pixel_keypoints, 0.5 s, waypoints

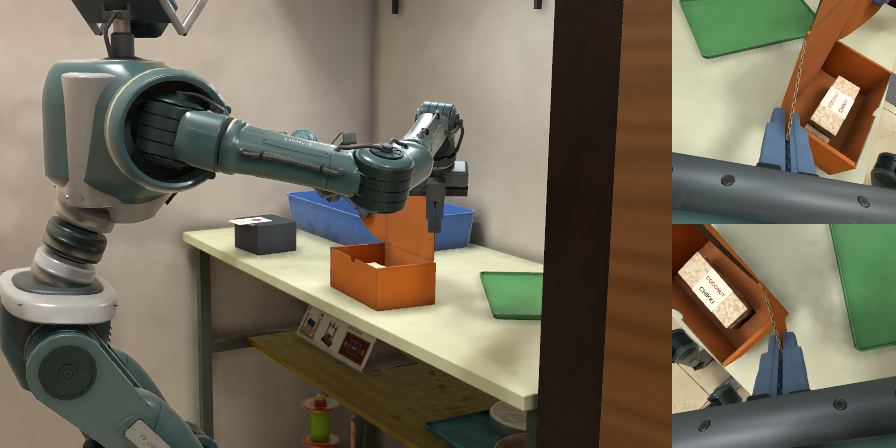R 177 1 1795, 3 84 55, 100 1 -8, 1. L 64 -27 2041, 63 66 -40, -64 15 -76, 1. Base. Camera 1231, 0 -98 -18

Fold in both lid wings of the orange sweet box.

R581412504581498505595499499 L481427478524483490528480495 B500500500
